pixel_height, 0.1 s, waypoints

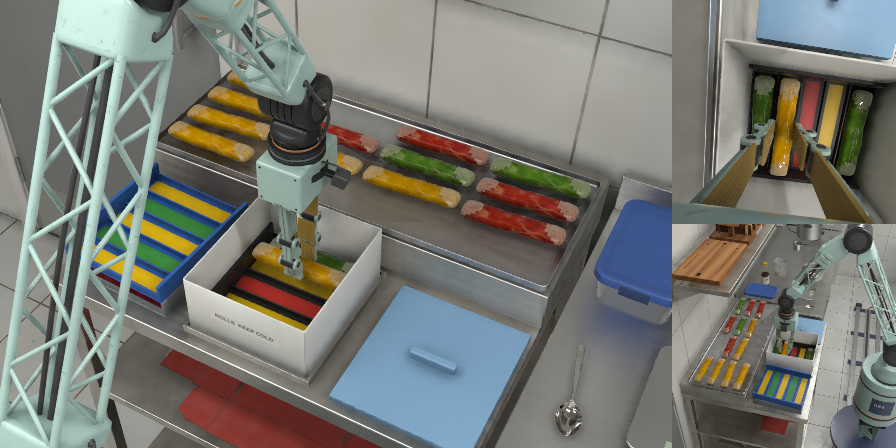R -62 1138 1111, -1 100 0, -48 -1 -88, 35. Base. Camera 1209, 0 69 72, 100 0 0

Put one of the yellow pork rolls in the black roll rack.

R300262056501500500499 B500500500
